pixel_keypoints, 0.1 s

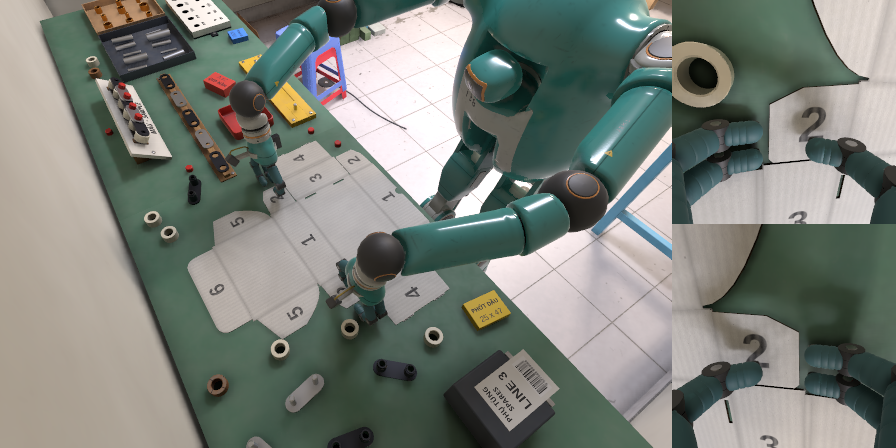R -153 -88 966, 11 71 70, -55 -55 64, 30, tips 0 -24 130, 12 23 131, -12 23 131. L 39 146 804, -12 42 90, -54 -79 29, 30, tips 0 24 130, 12 -23 131, -12 -23 131. Base. Camera 751, -1 -57 -82

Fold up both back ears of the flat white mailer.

R425385501442455499431438504t500500500i500500500m500500500 L529581503512592501524619504t500500500i500500500m500500500 B500500500
